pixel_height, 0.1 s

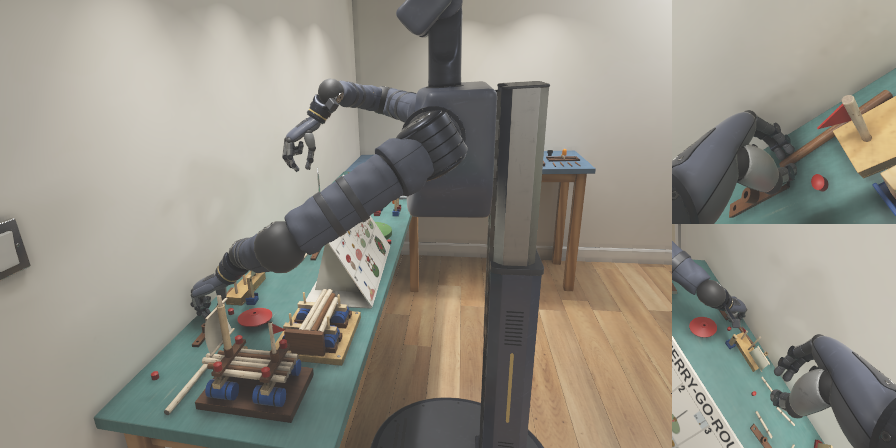R -118 267 1279, 0 100 0, -98 0 -21, 18, tips 14 30 125, 24 63 125, 7 63 125, -10 40 66, -21 39 60. L -379 602 1060, -12 99 2, 97 12 -19, 11, tips 15 -33 124, 24 -60 125, 7 -59 125, -9 -41 60, -21 -41 54. Base. Camera 620, -2 33 94, 100 7 0

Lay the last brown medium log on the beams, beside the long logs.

R301165352500500500501t500500500i500500500m500500500r500500500l500500500 L210312017500500500504t500502500i500498500m500497500r500500500l500500500 B500500500
